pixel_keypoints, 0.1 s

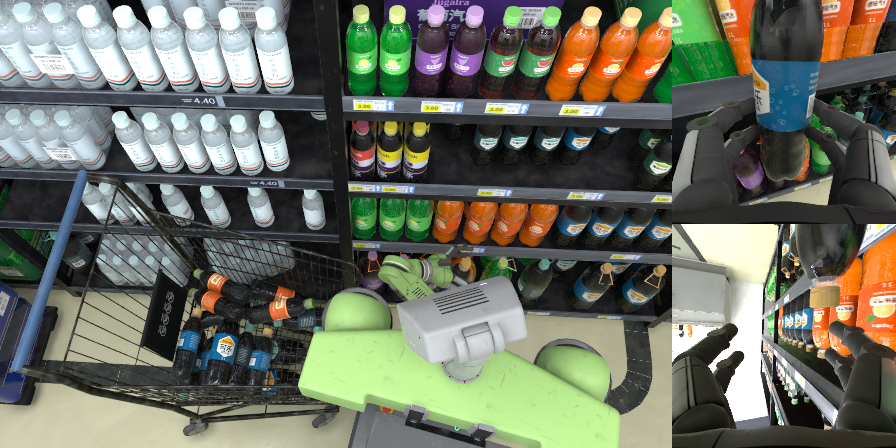R 392 131 1670, 92 1 38, -21 -82 53, 102, tips 19 -59 146, 18 58 146, -18 58 146, -18 -59 147. L 369 203 1848, 30 -78 55, 95 31 -9, 56, tips 18 36 146, 18 -36 146, -18 -36 146, -18 36 146. Base. Camera 2432, -5 -46 -88

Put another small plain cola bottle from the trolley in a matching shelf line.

R599568500643596498628538501t500500500i500500500m500500500r500500500 L622644475640601479621590477t500464487i500551477m500550477r500450478 B500500500
